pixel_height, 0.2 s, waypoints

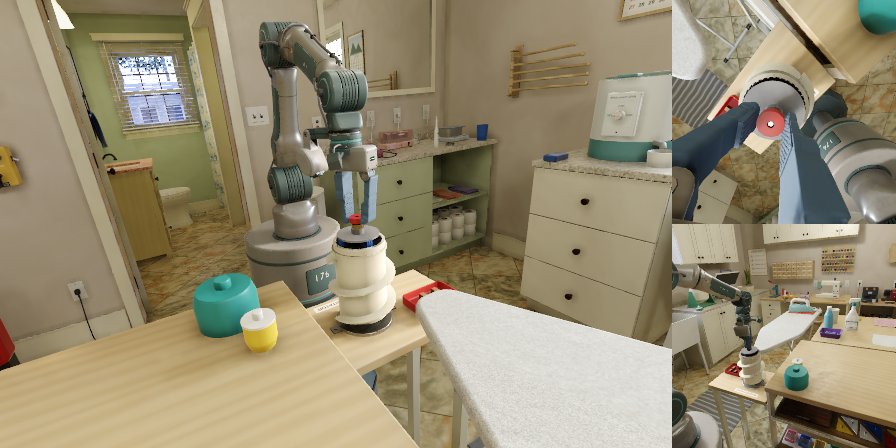R 11 228 670, -1 100 0, -80 -1 59, 32. Camera 481, -3 34 94, 100 9 0

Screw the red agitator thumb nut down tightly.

R352215253500559499491
